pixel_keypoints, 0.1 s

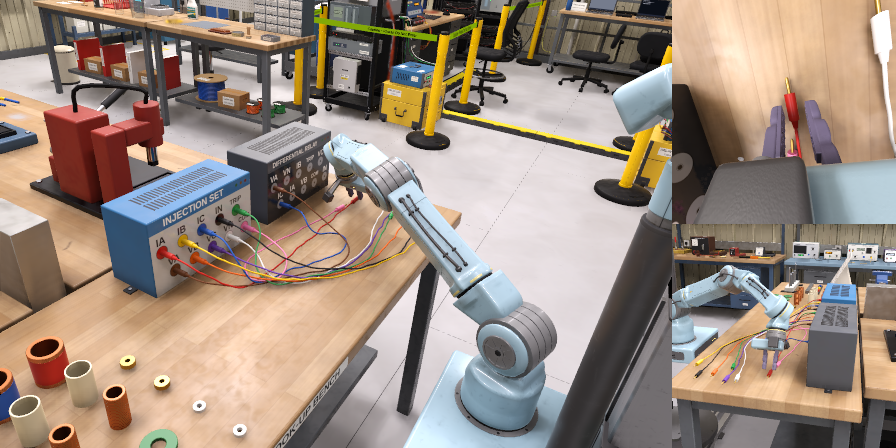R 51 -95 1554, 19 55 82, 87 30 -40, 22. Camera 1596, 6 -87 -50

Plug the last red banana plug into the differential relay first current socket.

R509422505510455504521461504
